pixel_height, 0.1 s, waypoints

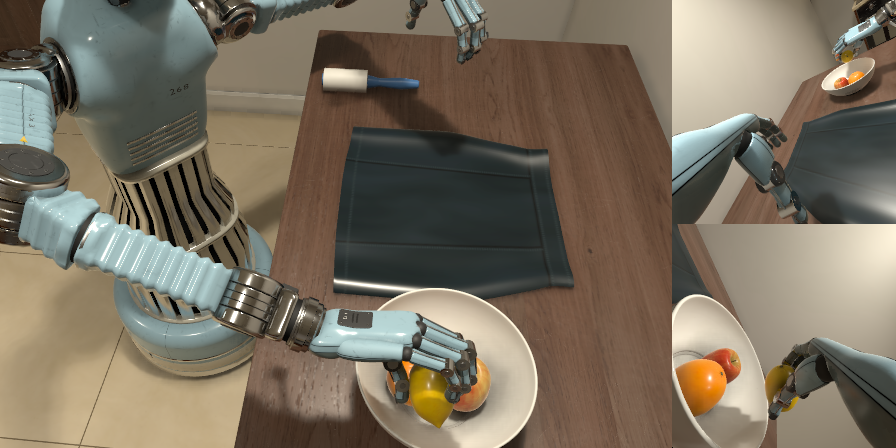R 111 667 286, 35 81 -47, 93 -35 8, 53, tips 17 55 129, 24 124 128, 6 126 128, -11 119 123, -28 120 106. L 180 565 894, 0 100 0, -64 0 77, 108, tips 16 -23 126, 25 -155 127, 7 -155 127, -11 -156 122, -28 -156 103. Camera 824, 0 77 63, 100 0 0

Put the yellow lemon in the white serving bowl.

R439395129500502500486t500513499i499487499m500492499r500499500l500501500 L436036259500500500500
